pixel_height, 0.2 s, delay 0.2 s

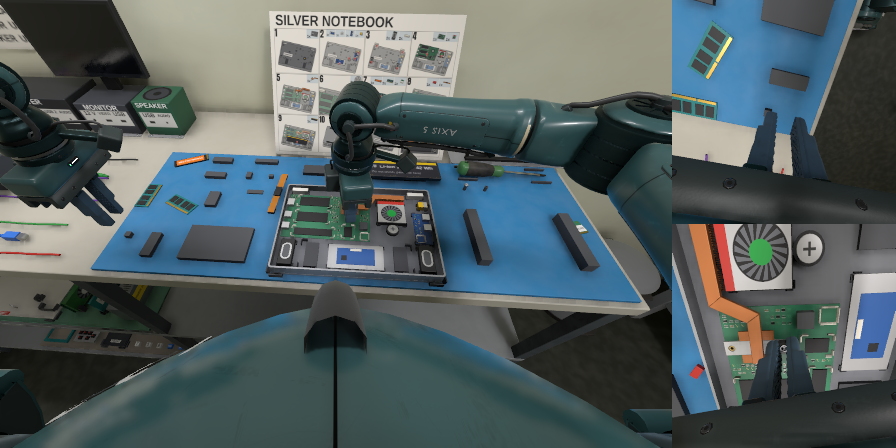R 27 401 346, 0 100 0, 12 0 -99, 7. L -374 339 292, 0 100 0, -6 0 -100, 16. Base. Head 0 52. Camera 439, 0 78 62, 100 0 0

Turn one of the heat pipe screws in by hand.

R349212040500451500515 L107212100 B500500500
